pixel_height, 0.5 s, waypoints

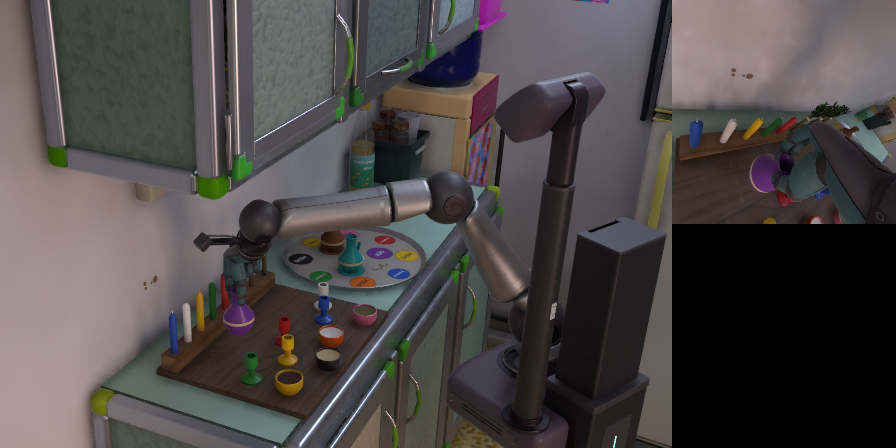R -175 829 1482, 0 100 0, -37 0 93, 17, tips 14 28 124, 24 59 125, 6 61 125, -10 43 56, -22 42 51. Base. Camera 976, 1 41 91, 100 -3 0

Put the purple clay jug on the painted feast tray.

R284262165500501500486t502514496i498493498m500493497r500500500l501500500 B500500500
